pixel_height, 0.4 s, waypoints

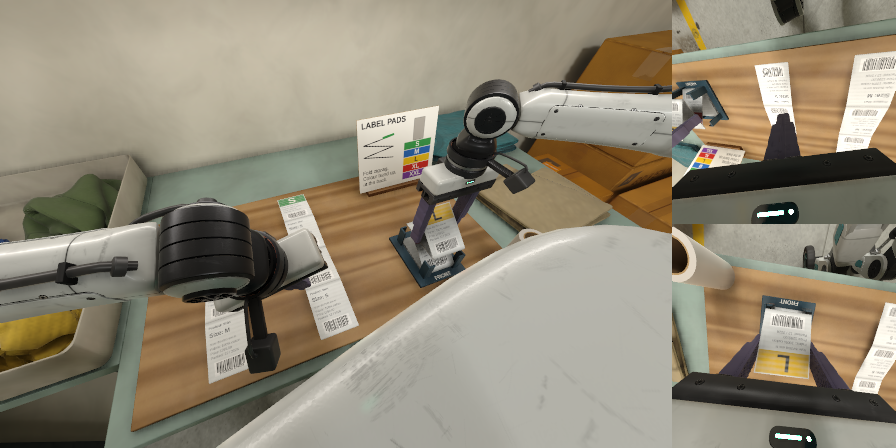R 212 410 338, 0 100 0, -94 0 -35, 78. L -59 391 206, 15 91 38, -90 28 -33, 0. Camera 502, 0 76 66, 100 0 0

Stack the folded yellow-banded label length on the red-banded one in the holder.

R432231087500500500497 L301280111500500500501
